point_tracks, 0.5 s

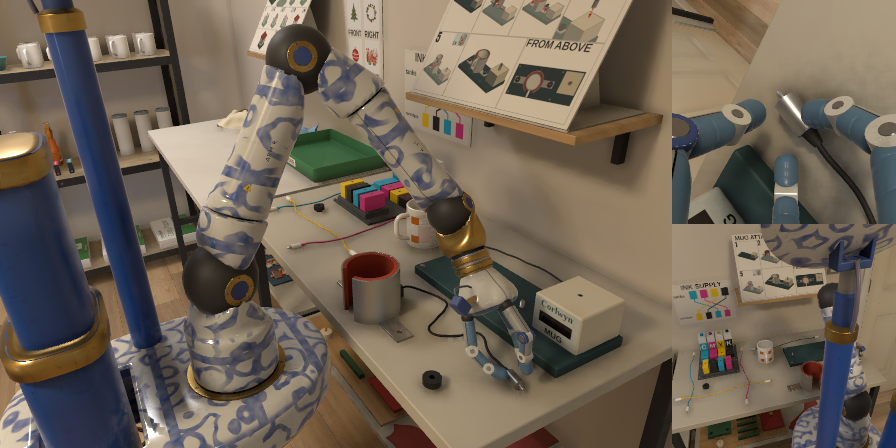R 268 212 763, 35 92 -16, -31 28 91, 37, tips 0 -22 147, 19 11 146, -30 20 151. Base. Camera 561, -6 -90 -43
0: (482.2, 288.7, 0.782)
1: (526.1, 363.8, 0.737)
2: (502.2, 364.7, 0.789)
3: (0.000, -0.022, 0.147)
4: (0.019, 0.011, 0.146)
5: (-0.030, 0.020, 0.151)
base: (0.000, 0.000, 0.000)

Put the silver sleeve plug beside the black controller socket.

0: (482.2, 290.6, 0.784)
1: (520.2, 366.1, 0.749)
2: (506.2, 366.6, 0.779)
3: (0.000, -0.013, 0.147)
4: (0.012, 0.007, 0.147)
5: (-0.012, 0.007, 0.147)
